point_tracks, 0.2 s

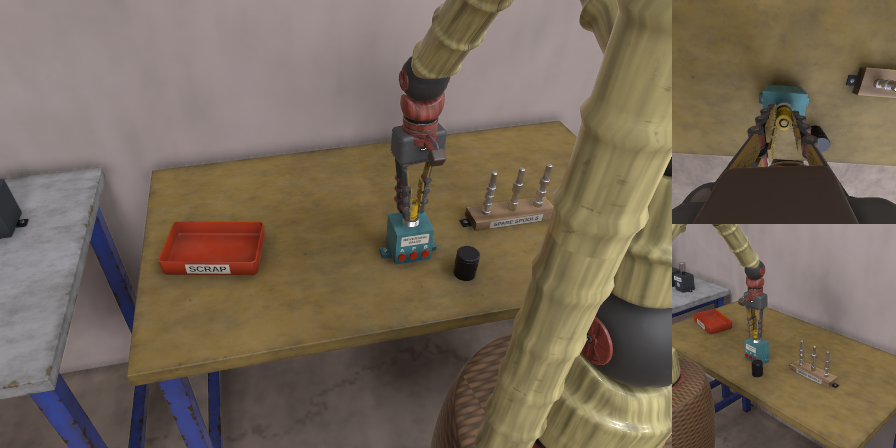R 156 -38 1053, 2 76 65, 95 -22 23, 23. Camera 1610, -2 -76 -65
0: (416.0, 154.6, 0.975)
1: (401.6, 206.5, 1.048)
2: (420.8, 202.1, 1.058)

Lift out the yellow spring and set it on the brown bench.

0: (417.0, 143.5, 0.959)
1: (403.3, 196.7, 1.033)
2: (420.6, 192.9, 1.041)
